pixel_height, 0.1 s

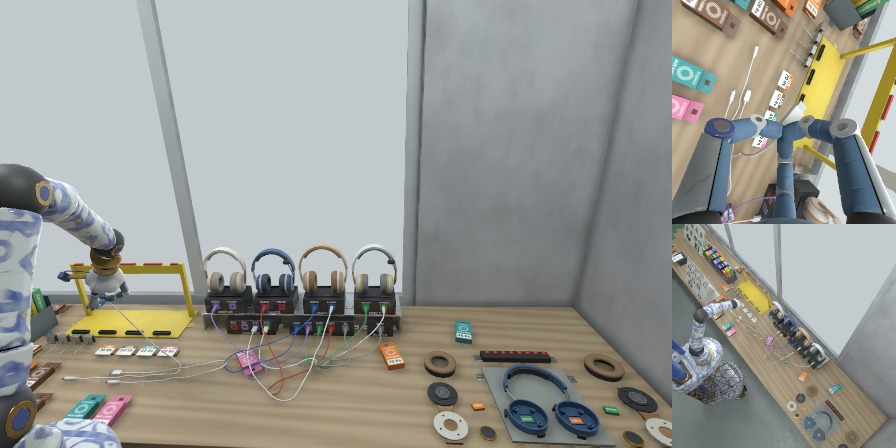R -696 521 891, -45 84 31, 14 -27 95, 2, tips 0 -10 132, 6 3 130, -8 6 132. Base. Camera 784, -1 33 94, 100 4 0

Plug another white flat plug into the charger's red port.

R118292288501523501498t500503497i498499499m506496496
